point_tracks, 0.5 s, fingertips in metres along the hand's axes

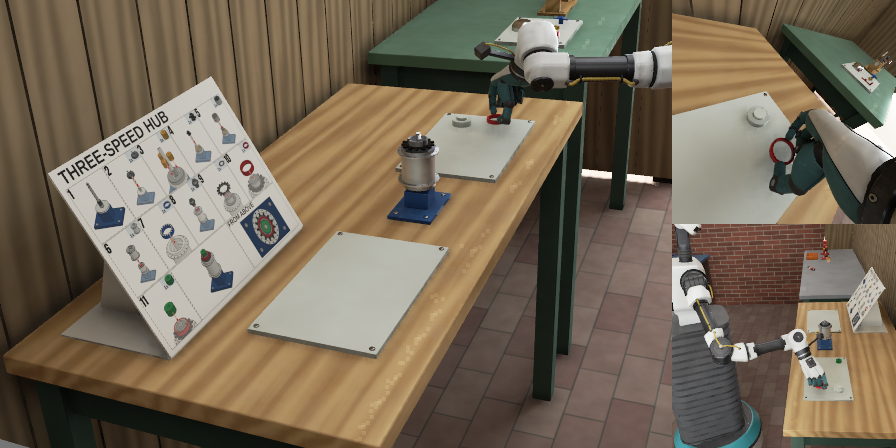R 339 -218 1967, -10 90 43, -12 -44 89, 23, tips 16 20 107, 17 72 108, 6 44 65, -10 42 58, -22 41 52. Base. Camera 735, -6 -89 -45
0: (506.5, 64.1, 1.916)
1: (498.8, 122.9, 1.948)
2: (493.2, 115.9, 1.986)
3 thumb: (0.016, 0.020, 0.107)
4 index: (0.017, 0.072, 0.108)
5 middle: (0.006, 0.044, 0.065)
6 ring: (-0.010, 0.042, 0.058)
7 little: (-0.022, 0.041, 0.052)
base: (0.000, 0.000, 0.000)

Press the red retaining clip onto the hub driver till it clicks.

0: (485.6, 46.1, 1.812)
1: (479.7, 107.6, 1.850)
2: (473.7, 103.3, 1.874)
3 thumb: (0.016, 0.025, 0.106)
4 index: (0.018, 0.068, 0.107)
5 middle: (0.006, 0.045, 0.065)
6 ring: (-0.010, 0.041, 0.059)
7 little: (-0.021, 0.041, 0.053)
